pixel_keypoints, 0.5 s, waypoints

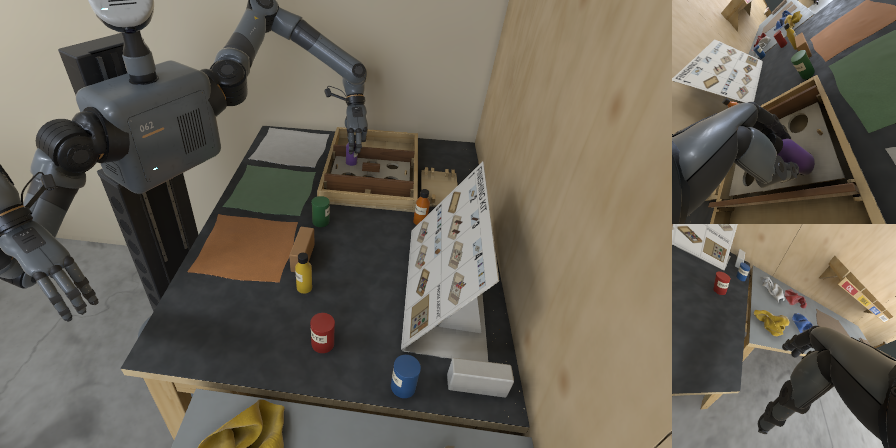R -490 116 807, -1 77 64, 78 40 -47, 96, tips 17 -13 122, 29 106 123, 6 107 125, -18 107 121. L 56 -266 1504, -2 77 64, -16 -64 76, 32, tips 17 -22 124, 26 -70 125, 6 -69 124, -14 -43 56. Base. Camera 1679, 1 -77 -64

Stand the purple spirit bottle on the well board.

R207520500 L517339505514383501517392509t502480495i499511497m500508498r500500500 B500500500
